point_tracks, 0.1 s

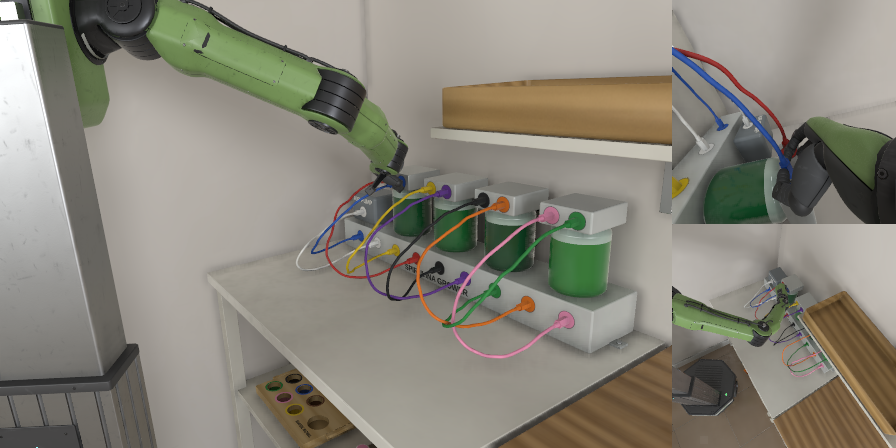R 153 -97 1301, 52 48 71, -49 -51 70, 2, tips 18 35 106, 20 58 108, 6 46 62, -10 44 55. Base. Camera 508, -6 -96 -28
0: (373.0, 158.7, 1.216)
1: (397.1, 187.2, 1.293)
2: (392.1, 183.2, 1.309)
3: (0.018, 0.035, 0.106)
4: (0.020, 0.058, 0.108)
5: (0.006, 0.046, 0.062)
6: (-0.010, 0.044, 0.055)
base: (0.000, 0.000, 0.000)

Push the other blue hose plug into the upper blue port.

0: (374.7, 158.5, 1.216)
1: (397.9, 186.4, 1.296)
2: (393.5, 182.6, 1.310)
3: (0.020, 0.047, 0.099)
4: (0.021, 0.047, 0.100)
5: (0.006, 0.045, 0.062)
6: (-0.010, 0.044, 0.056)
